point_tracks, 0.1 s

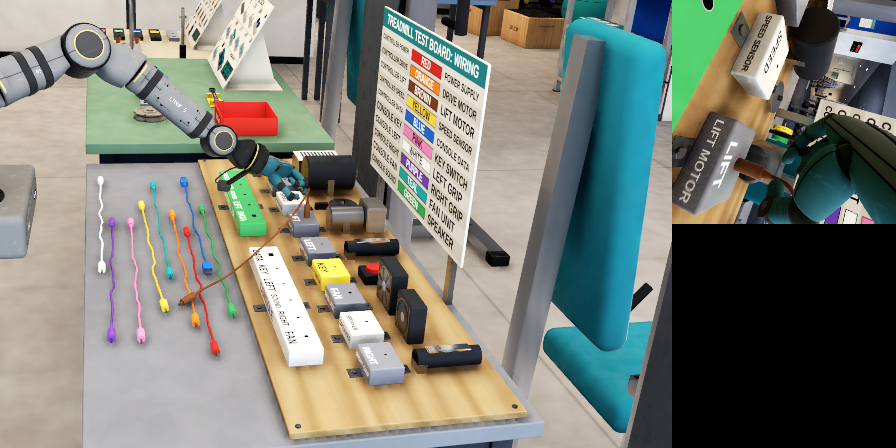R -67 -57 1845, 68 73 -9, 46 -32 82, 11, tips 14 22 90, 14 55 91, 6 37 56. Base. Camera 1542, 7 -92 -38
0: (264.8, 154.6, 1.856)
1: (299.2, 198.3, 1.832)
2: (306.6, 193.8, 1.858)
3: (0.014, 0.022, 0.090)
4: (0.014, 0.055, 0.091)
5: (0.006, 0.037, 0.056)
base: (0.000, 0.000, 0.000)

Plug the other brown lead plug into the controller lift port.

0: (251.8, 126.1, 1.826)
1: (286.4, 170.3, 1.802)
2: (294.3, 166.0, 1.828)
3: (0.014, 0.021, 0.091)
4: (0.014, 0.056, 0.091)
5: (0.006, 0.036, 0.061)
